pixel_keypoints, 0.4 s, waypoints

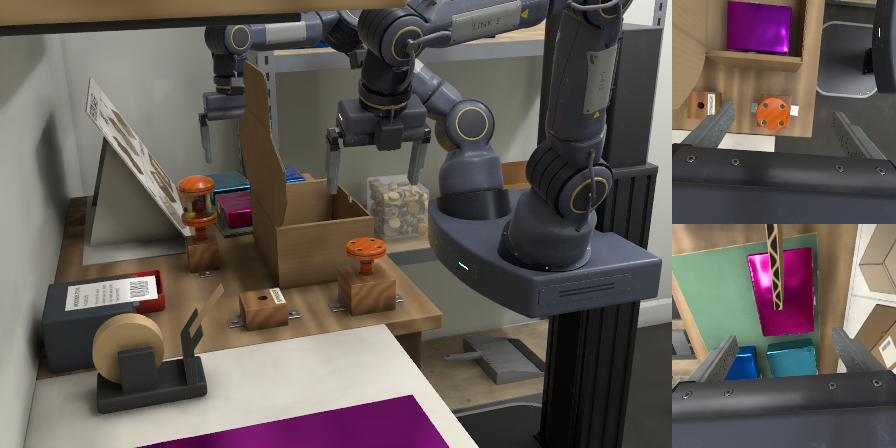R -193 -140 1421, 4 94 34, -95 14 -29, 106. L 53 -64 1022, -7 77 63, 96 -11 25, 110. Base. Camera 479, -3 -94 -34

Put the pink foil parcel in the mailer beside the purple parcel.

R398364527432446527371457526 L545321500 B500500500
